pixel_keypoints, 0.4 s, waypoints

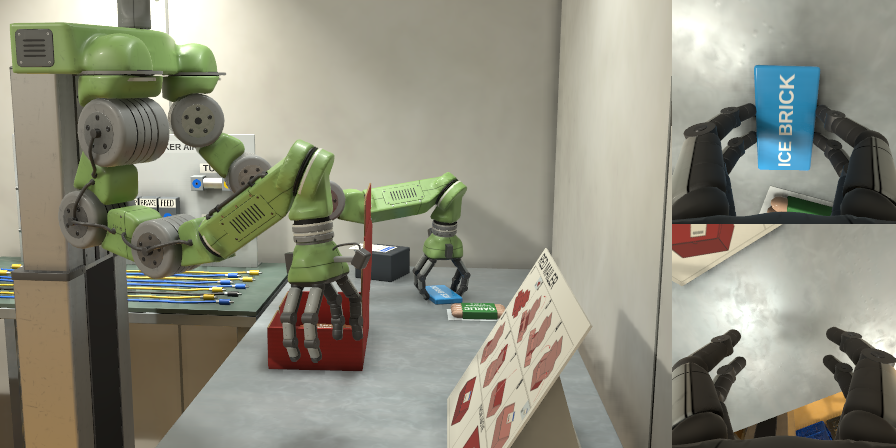R -13 173 1219, 12 99 10, -54 15 -83, 96, tips 18 -56 146, 18 56 147, -18 56 147, -18 -56 147. L 254 163 2027, -3 95 32, 98 -4 21, 65, tips 19 42 147, 18 -39 147, -18 -39 147, -18 42 146. Base. Camera 531, -1 -98 -17

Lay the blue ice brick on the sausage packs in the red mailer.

R480554500512657502467690499t500500500i500500500m500500500r500500500 L605501496616570495588572497t500491499i500514498m500514498r500485499
